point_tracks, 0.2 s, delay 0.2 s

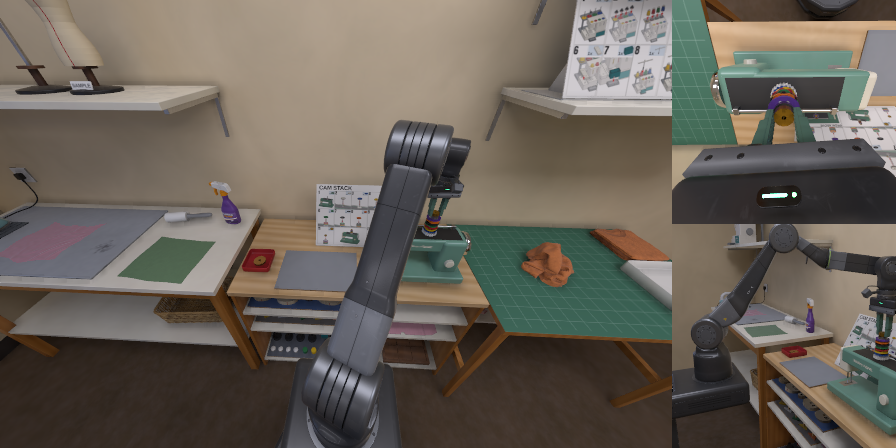R 364 -44 819, 0 79 61, -100 2 -2, 27. Base. Camera 776, 0 -79 -62
0: (444.4, 181.3, 0.745)
1: (440.8, 210.8, 0.819)
2: (428.1, 211.0, 0.818)
base: (0.000, 0.000, 0.000)

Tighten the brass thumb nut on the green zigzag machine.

0: (444.4, 181.3, 0.745)
1: (437.3, 211.4, 0.817)
2: (431.5, 210.5, 0.821)
